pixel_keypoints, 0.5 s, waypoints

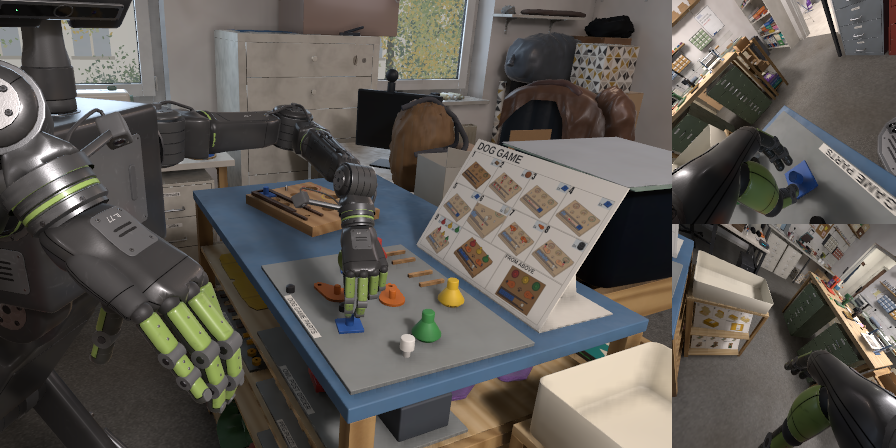R -140 114 435, -4 93 36, 97 13 -22, 96, tips 15 -12 123, 21 106 124, 4 106 125, -13 107 122, -28 104 102. L 27 144 945, -4 93 36, -15 -36 92, 24, tips 15 -27 124, 23 -66 125, 6 -66 125, -10 -41 66, -21 -40 59. Base. Camera 526, 4 -93 -36

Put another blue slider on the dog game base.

R316503501267687501394726501 L517544506511624508516646503t500500500i500500500m500500500r500500499l499500500 B500500500
